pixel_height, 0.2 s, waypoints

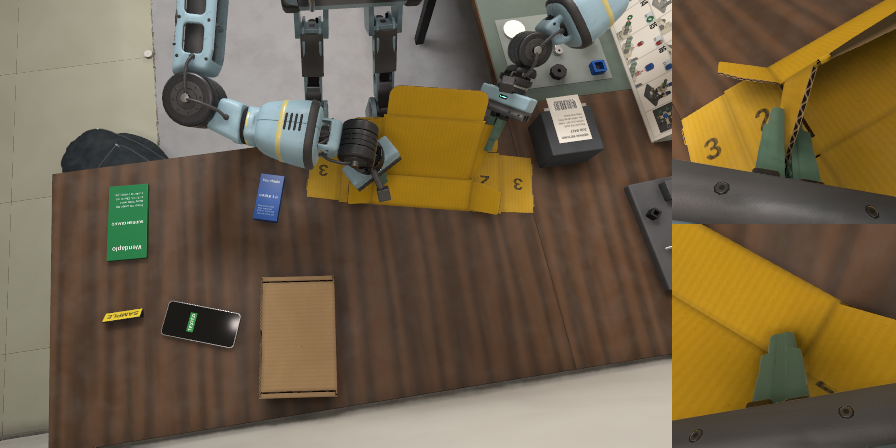R 112 962 369, 31 95 3, -79 27 -55, 0. L 344 928 438, -29 61 -74, -70 39 59, 2. Base. Camera 1008, 1 96 26, 100 -1 0

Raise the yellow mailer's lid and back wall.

R381178039501500501500 L485144075503500499498 B500500500
